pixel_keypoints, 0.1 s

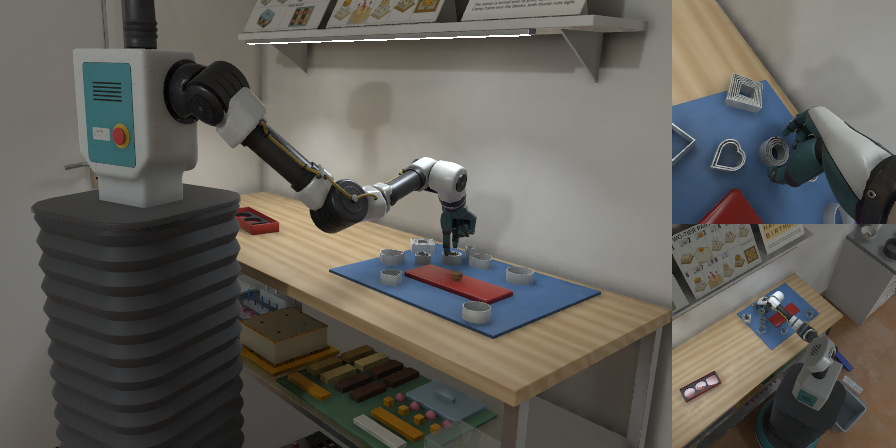R 297 58 1611, -1 97 25, 45 -21 86, 36, tips 15 12 125, 15 82 126, 6 44 73, -9 40 64, -21 39 58. Base. Camera 500, 1 -97 -25

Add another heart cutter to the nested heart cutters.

R608458484605531485607523484t500502500i500497500m500500501r500501502l500500502
